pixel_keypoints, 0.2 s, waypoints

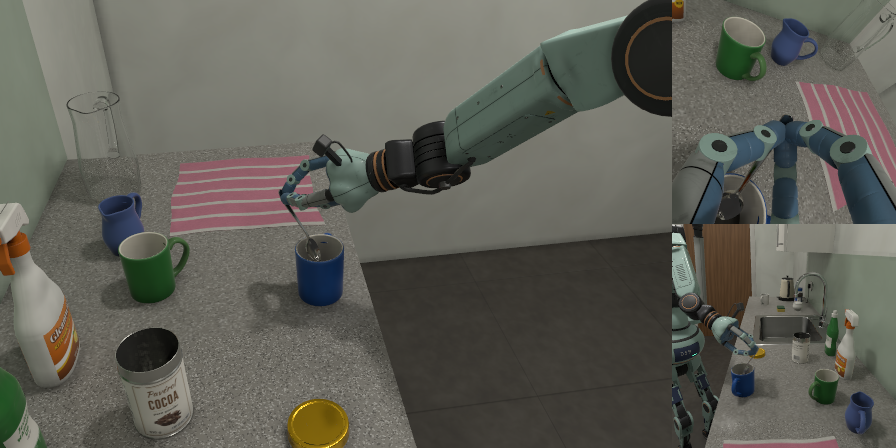R -70 -45 944, -85 19 49, 34 -52 78, 0, tips 0 -6 147, 6 5 147, -5 4 147. Camera 672, -1 -83 -56

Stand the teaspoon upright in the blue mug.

R526473527459512523468494536t500518489i478486483m522487483
